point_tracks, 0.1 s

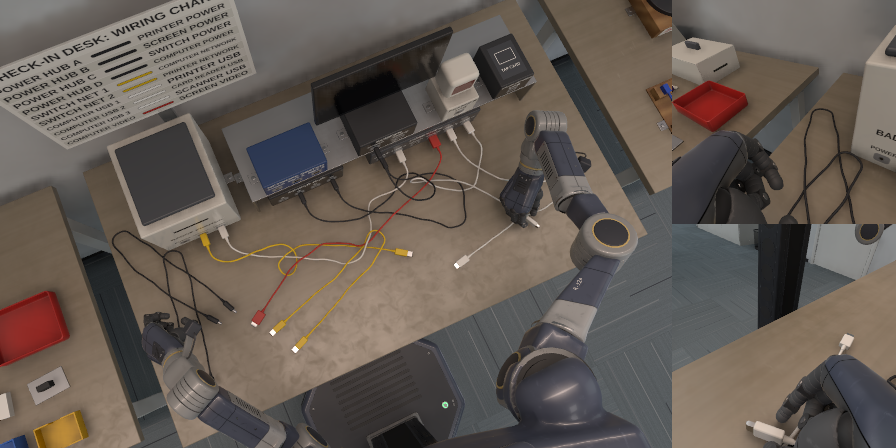R 461 -15 1241, 38 48 79, -64 76 -15, 9, tips 15 30 125, 15 64 126, 6 43 74, -10 41 66, -21 39 60. L -337 197 1104, 10 -29 95, 98 21 -4, 13, tips 17 -27 107, 17 -67 108, 7 -43 74, -10 -40 66, -22 -39 59. Base. Camera 1996, 0 -19 -98
0: (523.2, 190.0, 1.146)
1: (531.5, 212.0, 1.243)
2: (524.4, 221.2, 1.239)
3: (0.015, 0.030, 0.125)
4: (0.015, 0.064, 0.126)
5: (0.006, 0.043, 0.074)
6: (-0.010, 0.041, 0.066)
7: (-0.021, 0.039, 0.060)
10: (151.8, 344.6, 0.989)
11: (184.1, 317.6, 1.103)
12: (169.0, 314.2, 1.104)
13: (0.017, -0.027, 0.107)
14: (0.017, -0.067, 0.108)
15: (0.007, -0.043, 0.074)
16: (-0.010, -0.040, 0.066)
17: (-0.022, -0.039, 0.059)
base: (0.000, 0.000, 0.000)

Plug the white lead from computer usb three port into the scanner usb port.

0: (521.6, 190.8, 1.154)
1: (530.0, 212.5, 1.251)
2: (522.9, 221.8, 1.247)
3: (0.015, 0.029, 0.125)
4: (0.014, 0.064, 0.126)
10: (151.9, 344.8, 0.989)
11: (184.2, 317.8, 1.103)
12: (169.0, 314.3, 1.104)
14: (0.017, -0.068, 0.108)
15: (0.007, -0.043, 0.075)
17: (-0.022, -0.039, 0.060)
